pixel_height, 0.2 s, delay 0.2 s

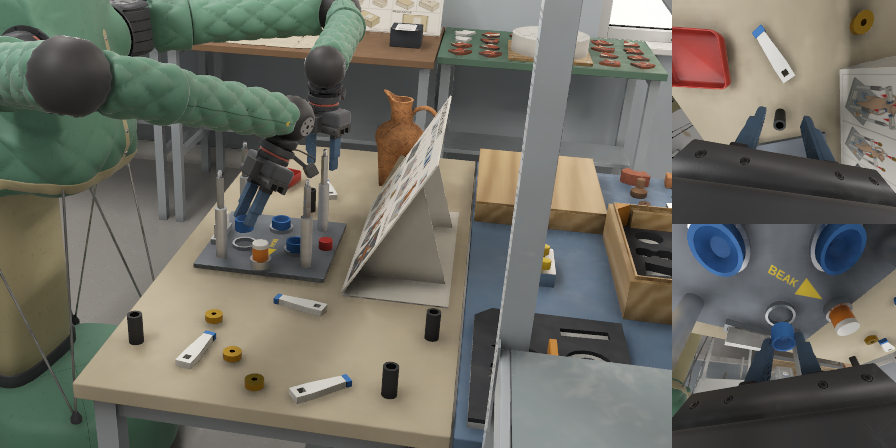R -152 678 1486, -40 88 -26, 54 0 -84, 31. L -7 649 1725, 0 100 0, 80 0 -60, 49. Camera 752, 1 42 91, 100 -3 0

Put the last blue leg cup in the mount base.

R244219067500500500498 L321160104
